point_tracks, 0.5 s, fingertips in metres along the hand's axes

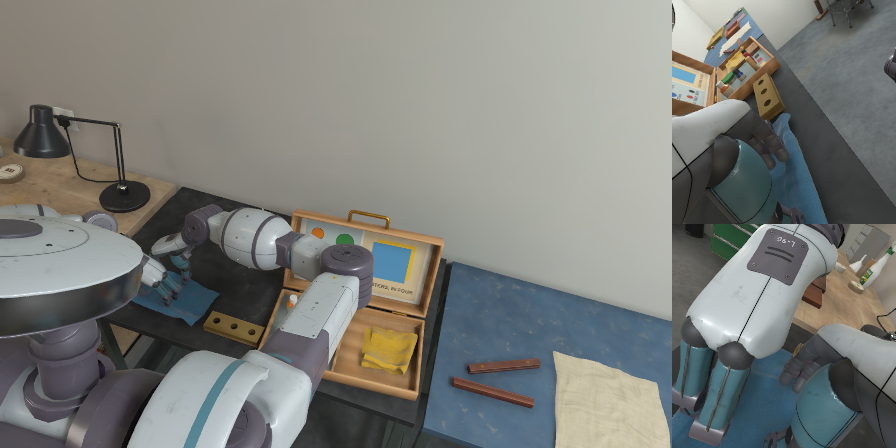R -481 152 1354, -11 79 60, -94 -27 19, 62, tips 21 17 153, 30 99 155, 6 100 154. L -508 200 1300, -5 68 73, -95 -25 17, 62, tips 21 -17 153, 30 -99 155, 6 -99 154. Base. Camera 1096, 8 -74 -67
0: (166.3, 243.5, 1.282)
1: (183.2, 279.0, 1.346)
2: (158.7, 270.7, 1.362)
3 thumb: (0.021, 0.017, 0.153)
4 index: (0.030, 0.099, 0.155)
5 middle: (0.006, 0.100, 0.154)
10: (143.2, 268.4, 1.212)
11: (141.4, 290.3, 1.307)
12: (167.2, 298.3, 1.293)
13 thumb: (0.021, -0.017, 0.153)
14 index: (0.030, -0.099, 0.155)
15 middle: (0.006, -0.099, 0.154)
base: (0.000, 0.000, 0.000)

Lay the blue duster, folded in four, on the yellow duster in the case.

0: (165.5, 243.9, 1.283)
1: (182.6, 279.2, 1.348)
2: (157.9, 271.1, 1.363)
3 thumb: (0.021, 0.016, 0.153)
10: (144.1, 268.8, 1.214)
11: (142.4, 290.6, 1.309)
12: (167.9, 299.1, 1.293)
14 index: (0.030, -0.100, 0.155)
15 middle: (0.006, -0.100, 0.154)
